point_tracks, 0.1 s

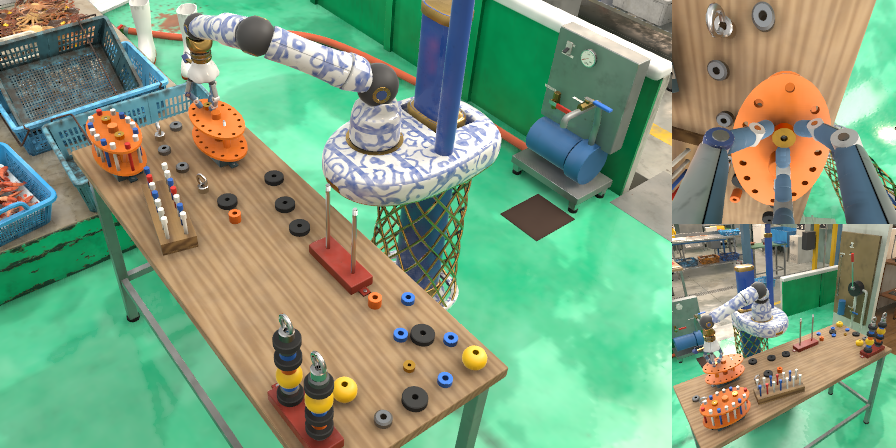R -390 -366 2160, -1 74 67, 98 -14 17, 28, tips 0 -22 146, 18 11 146, -20 10 146. Base. Camera 1326, 1 -74 -67
0: (201.8, 67.1, 2.079)
1: (198.3, 103.1, 2.155)
2: (214.3, 101.4, 2.164)
3: (0.000, -0.022, 0.146)
4: (0.018, 0.011, 0.146)
5: (-0.020, 0.010, 0.146)
base: (0.000, 0.000, 0.000)

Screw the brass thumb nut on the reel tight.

0: (201.9, 66.6, 2.078)
1: (199.8, 104.6, 2.147)
2: (213.0, 99.0, 2.170)
3: (0.000, -0.021, 0.146)
4: (0.018, 0.010, 0.146)
